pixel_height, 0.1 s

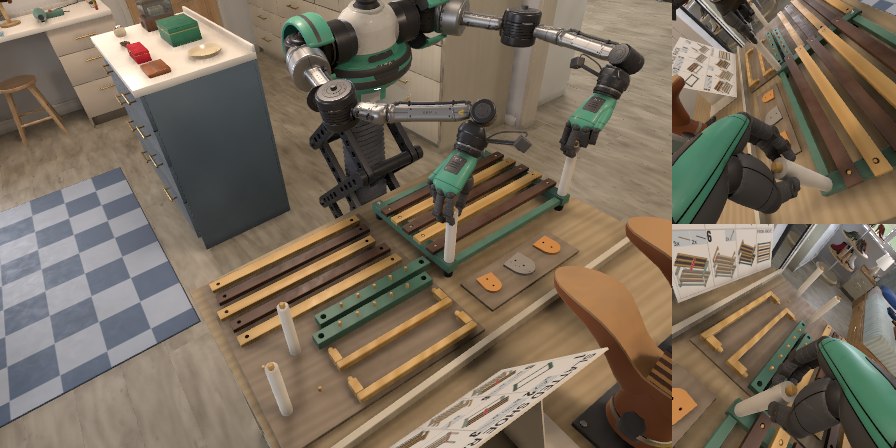R 185 650 761, 0 100 0, -74 -1 -68, 17, tips 15 30 124, 24 62 125, 6 63 124, -10 43 56, -22 42 51. L 523 649 975, 1 100 1, 80 -2 60, 17, tips 15 -31 124, 24 -62 125, 5 -63 125, -10 -43 56, -22 -42 51. Base. Camera 839, -7 65 76, 99 11 0

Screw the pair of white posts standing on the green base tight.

R452214189501465500501t500499500i500501500m500501500r500500500l501499500 L573148190499465500501t500501500i500499500m500499500r500500500l500500500 B500500500
